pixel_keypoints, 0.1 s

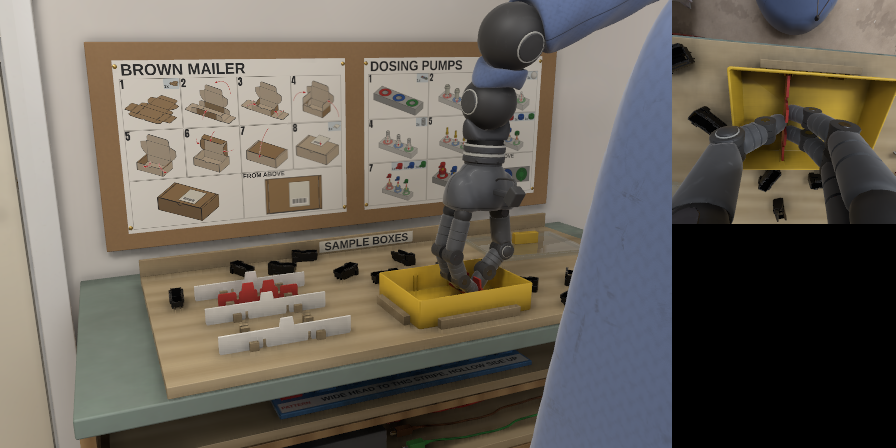R 206 84 932, -4 97 22, -93 4 -36, 0, tips 0 -8 176, 15 11 177, -15 10 177. Base. Camera 364, -1 -97 -25

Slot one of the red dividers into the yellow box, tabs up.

R641469501640585501629586501t500524487i500479490m500481491 B500500500
